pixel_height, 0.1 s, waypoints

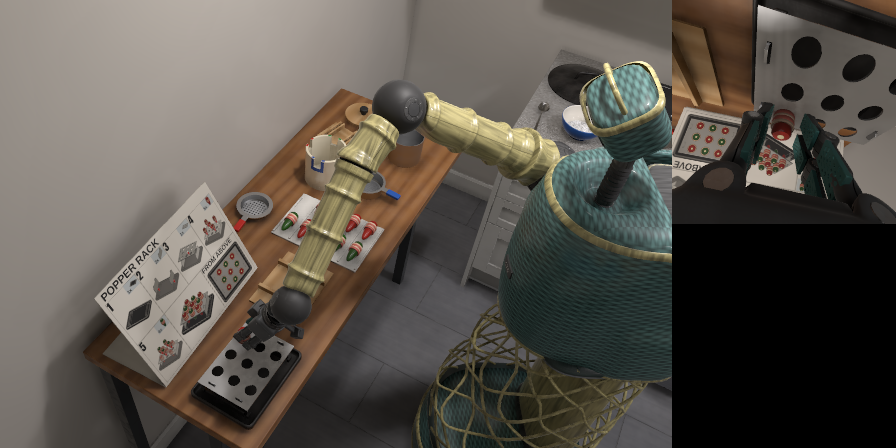R -119 1358 870, -42 87 24, -52 -1 -85, 38. Base. Camera 1464, 5 74 67, 100 -6 0

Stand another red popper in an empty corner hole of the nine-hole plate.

R250327123493505498500 B500500501
